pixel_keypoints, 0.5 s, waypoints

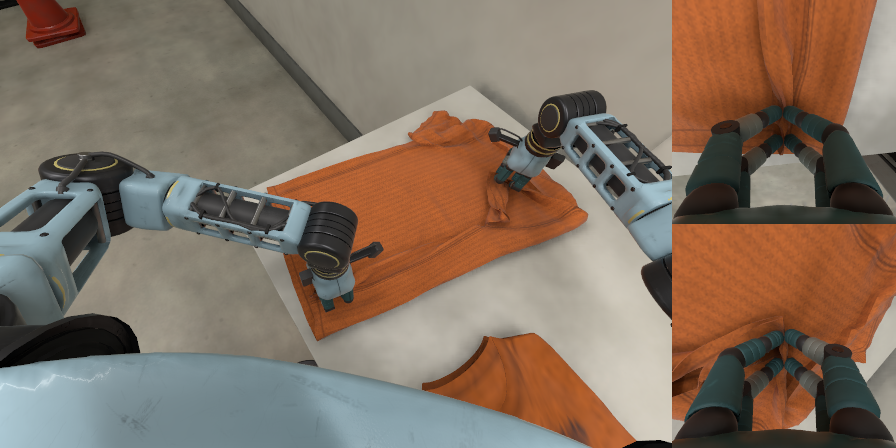R 394 -108 708, 6 32 95, 50 -83 24, 0, tips 17 -7 131, 19 8 131, -19 8 131, -19 -8 131. L -10 124 584, 0 49 87, 39 80 -46, 0, tips 18 6 130, 19 -10 130, -19 -9 130, -19 7 131. Base. Head 12 60. Camera 1399, 0 -49 -87

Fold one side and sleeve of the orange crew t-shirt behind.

R697384510665439504672416512t502487501i500513500m500513500r500488499 L491553514497606502488575521t500514501i500489501m500489501r500514500 B500500500 E500500
